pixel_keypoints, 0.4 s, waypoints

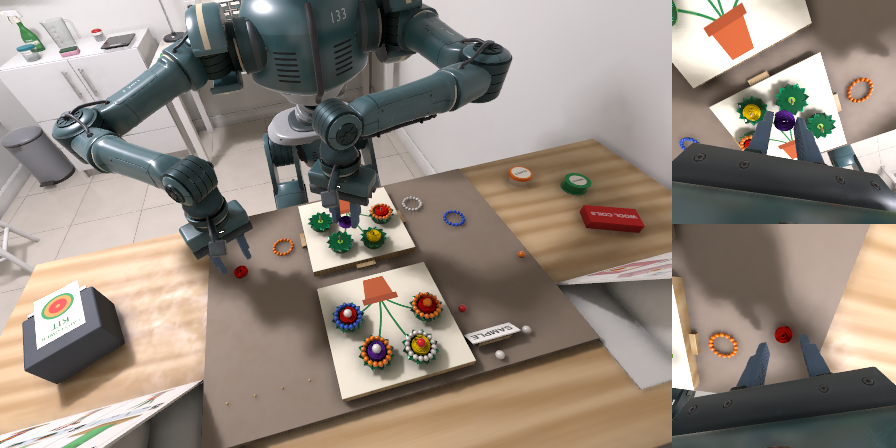R -206 72 644, 8 67 74, -79 50 -36, 43. L 19 -11 632, 9 67 74, -91 -26 34, 30. Base. Camera 568, -9 -67 -74

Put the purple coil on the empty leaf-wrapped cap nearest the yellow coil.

R376492500412539500384564500 L497422505493489502512497505 B500500500
